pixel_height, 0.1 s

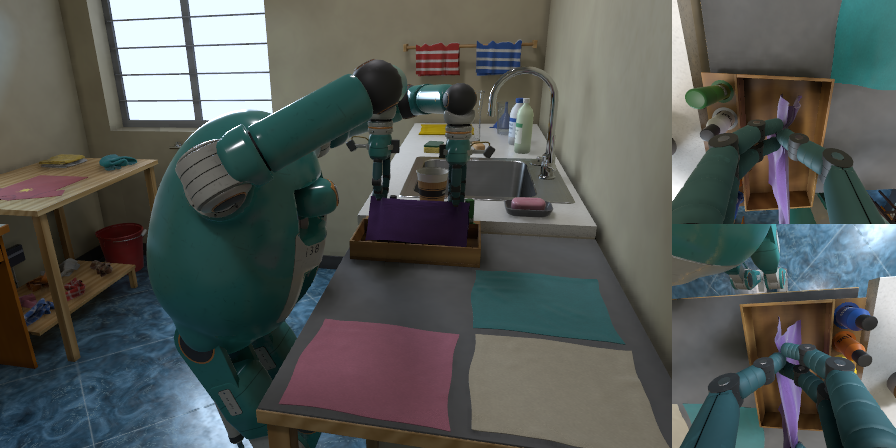R 92 383 1236, -3 100 -9, 24 9 97, 0, tips 0 -6 143, 12 5 145, -12 0 146. L 271 393 1196, -1 100 -8, -25 -9 -97, 0, tips 0 1 143, 12 -9 145, -12 -11 145. Base. Camera 524, -1 35 94, 100 4 0

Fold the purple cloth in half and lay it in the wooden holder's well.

R378188158504500499501t500513493i500491496m500488493 L455194146504500499500t500487493i500511495m500511495 B500500500
